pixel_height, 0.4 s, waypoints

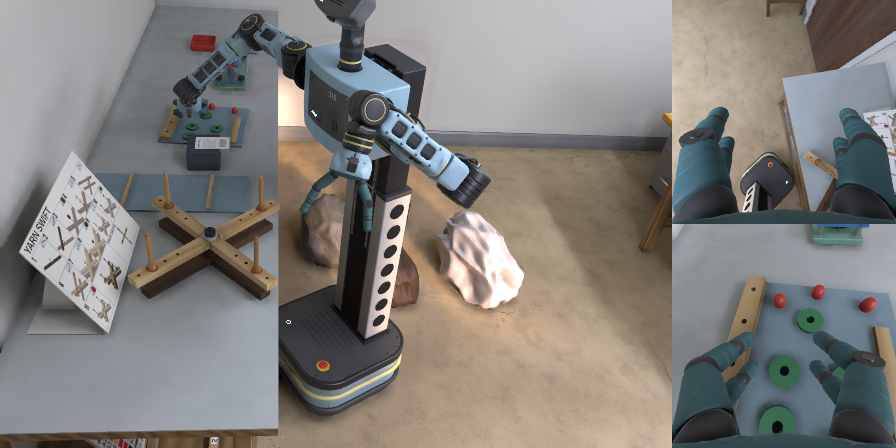R -450 1122 2068, -10 70 70, 99 0 14, 60, tips 19 -38 131, 19 38 131, -19 38 131, -19 -38 131. L 59 760 1008, -21 88 -43, -98 -16 15, 112, tips 19 66 131, 19 -66 131, -19 -66 131, -19 66 131. Base. Camera 1196, 5 61 79, 100 -7 0

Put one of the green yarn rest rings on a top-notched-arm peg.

R192120030499500500499t500500500i500500500m500500500r500500500 L336213436500500500500
